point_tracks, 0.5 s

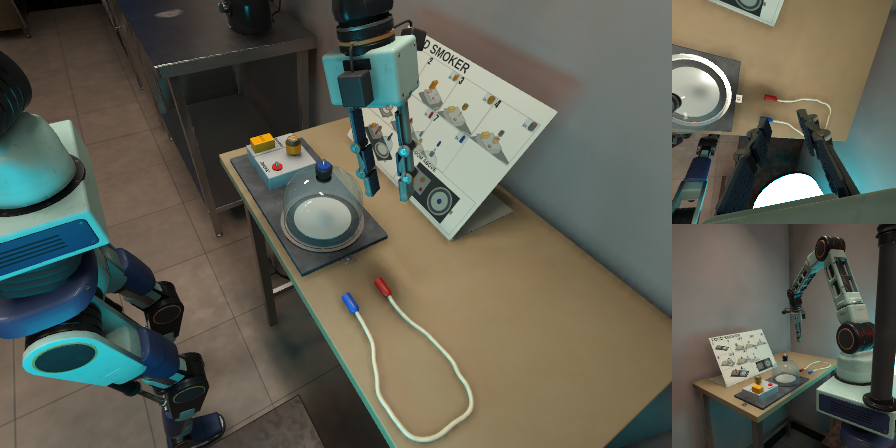R 74 -60 524, 21 79 57, 83 17 -54, 42. Base. Camera 586, 4 -67 -74
0: (374.4, 97.5, 0.455)
1: (367.8, 178.7, 0.540)
2: (407.3, 183.3, 0.507)
base: (0.000, 0.000, 0.000)

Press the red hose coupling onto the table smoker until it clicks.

0: (388.6, 132.6, 0.460)
1: (371.7, 205.9, 0.547)
2: (414.5, 206.3, 0.532)
